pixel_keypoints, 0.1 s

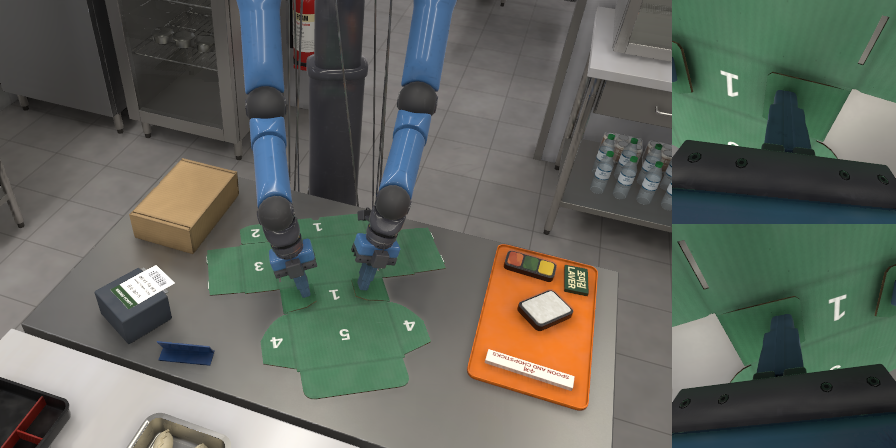R -72 150 1479, 24 77 59, 96 -29 -2, 0. L 64 137 1501, -26 82 51, 94 10 32, 0. Base. Camera 1111, 3 -75 -66

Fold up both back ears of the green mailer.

R453531492464591493472587493 L543516493532579494521578492 B500500500
